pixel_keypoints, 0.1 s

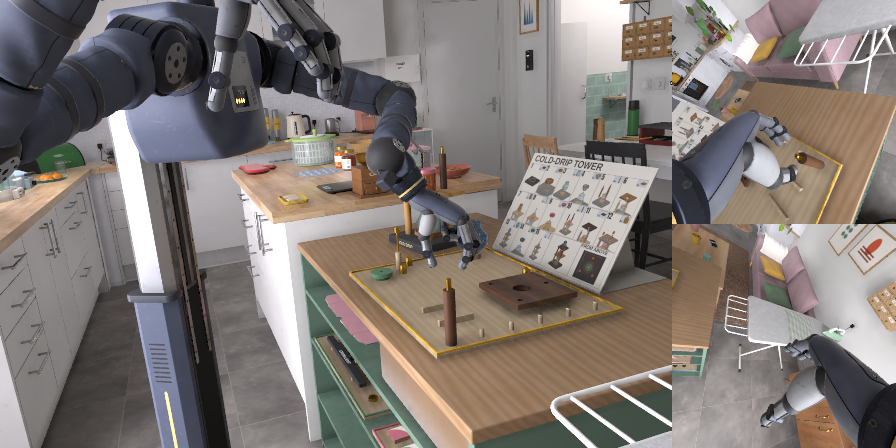R -60 -123 509, 9 97 24, 96 -3 -26, 96, tips 15 -12 123, 21 106 124, 4 106 125, -13 107 122, -28 104 102. L 204 67 989, 9 96 25, -96 2 29, 38, tips 14 -20 124, 24 -74 126, 6 -73 125, -10 -40 66, -22 -39 60. Base. Camera 496, -9 -97 -24

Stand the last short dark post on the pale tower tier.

R419118501 L607461499596557497625557499t500500500r500500500l500500500 B500500500
